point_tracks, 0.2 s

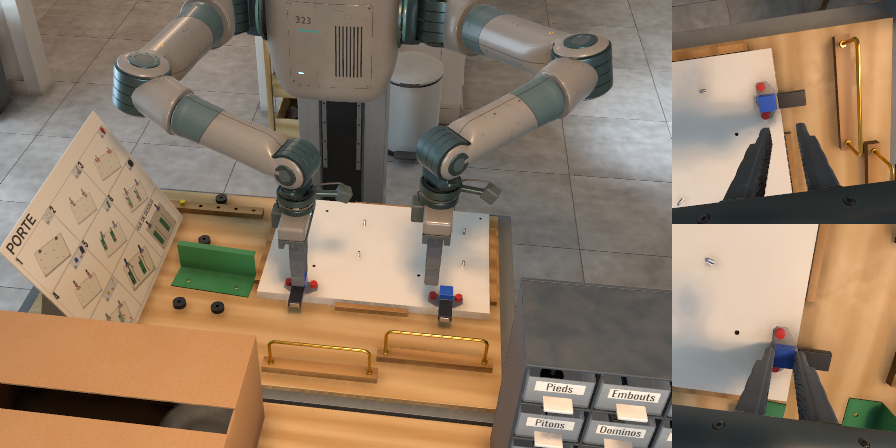R -70 95 1537, 0 76 65, -14 64 -76, 25. L 174 84 1454, 0 77 64, -13 64 -76, 32. Base. Camera 1935, -1 -76 -65
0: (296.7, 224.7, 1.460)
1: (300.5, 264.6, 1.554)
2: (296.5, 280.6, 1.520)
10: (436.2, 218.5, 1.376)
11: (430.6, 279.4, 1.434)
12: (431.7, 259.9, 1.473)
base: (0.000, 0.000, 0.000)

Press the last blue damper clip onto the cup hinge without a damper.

0: (296.9, 223.2, 1.457)
1: (301.1, 261.5, 1.555)
2: (296.2, 281.1, 1.514)
10: (436.2, 218.5, 1.377)
11: (430.6, 279.4, 1.434)
12: (431.7, 259.9, 1.473)
